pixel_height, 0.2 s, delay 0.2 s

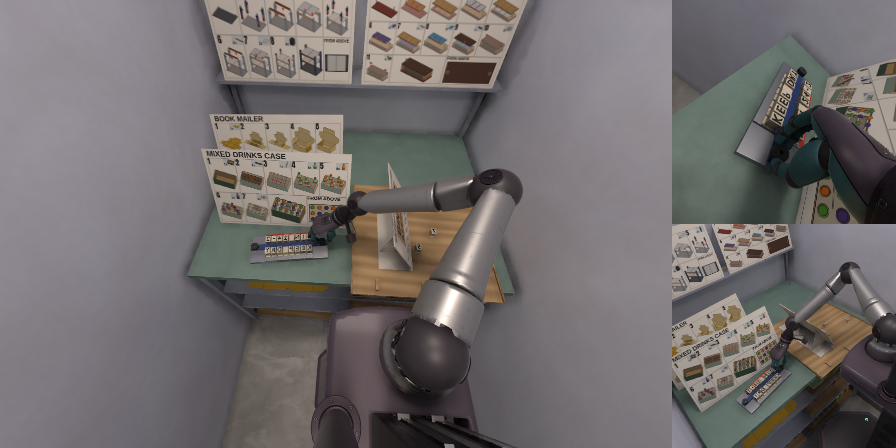R -49 798 436, -4 100 0, -100 -4 -3, 19, tips 16 31 124, 24 65 125, 6 66 125, -10 40 63, -21 39 56. Base. Head 3 57. Camera 843, 0 84 54, 100 0 0

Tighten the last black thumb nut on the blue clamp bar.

R321240045499574499485t501524490i498486495m499487494r500500496l500500498 B500500500
